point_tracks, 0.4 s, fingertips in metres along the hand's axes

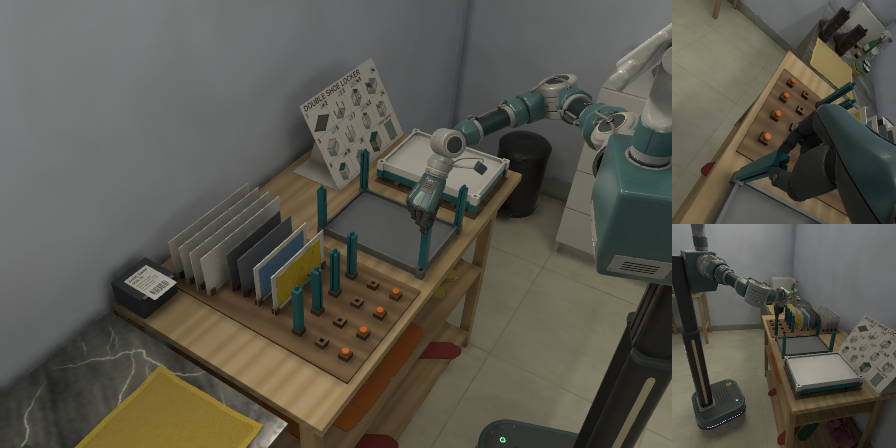R 235 9 1621, 1 77 64, -56 54 -63, 6, tips 15 32 124, 15 62 125, 7 45 63, -10 43 56, -22 42 50. Base. Camera 2010, 0 -77 -64
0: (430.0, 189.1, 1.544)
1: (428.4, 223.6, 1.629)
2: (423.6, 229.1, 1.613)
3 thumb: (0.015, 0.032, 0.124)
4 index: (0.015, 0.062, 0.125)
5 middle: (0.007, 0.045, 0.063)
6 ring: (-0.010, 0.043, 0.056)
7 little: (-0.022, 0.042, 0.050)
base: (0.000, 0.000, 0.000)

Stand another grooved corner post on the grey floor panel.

0: (428.5, 190.3, 1.552)
1: (426.5, 225.5, 1.635)
2: (422.8, 229.6, 1.622)
3 thumb: (0.016, 0.045, 0.120)
4 index: (0.017, 0.049, 0.121)
5 middle: (0.007, 0.044, 0.064)
6 ring: (-0.010, 0.042, 0.056)
7 little: (-0.021, 0.041, 0.051)
